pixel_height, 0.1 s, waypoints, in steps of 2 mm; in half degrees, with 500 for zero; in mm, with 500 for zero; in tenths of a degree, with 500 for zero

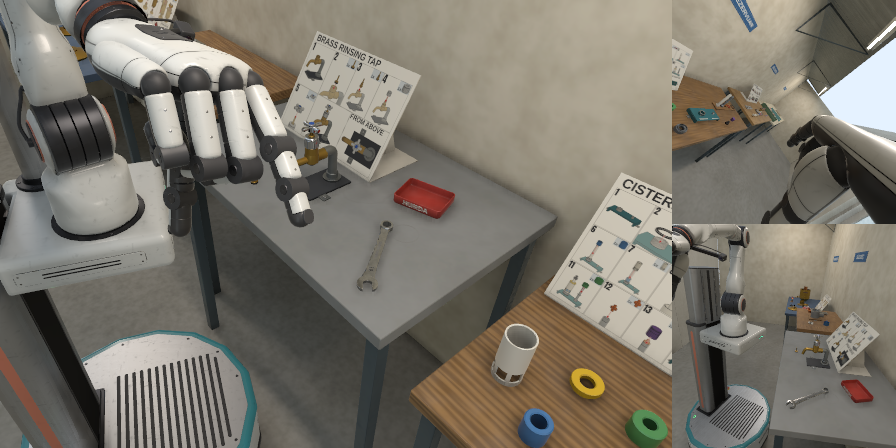R -86 278 361, 22 85 -49, 78 -45 -43, 99, tips 21 -16 175, 22 148 176, 9 62 106, -14 57 94, -30 56 85. Base. Camera 1570, 2 62 78, 100 -4 0

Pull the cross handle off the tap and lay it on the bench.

R283198641504490500501t500500500i501500500m500500500r500500500l500500500 B500500500
